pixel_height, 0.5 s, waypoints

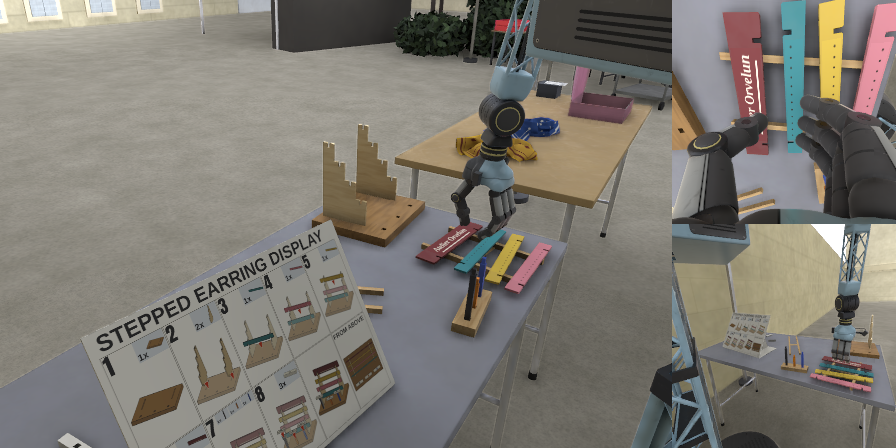R 360 570 1183, -5 100 4, 75 6 -66, 40, tips 0 -34 175, 30 29 178, 0 29 178, -30 29 178. Base. Camera 662, 1 44 90, 100 -1 0

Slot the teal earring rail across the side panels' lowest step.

R483228078499486500501t500500501i500502500m500501500r500502500 B500500500
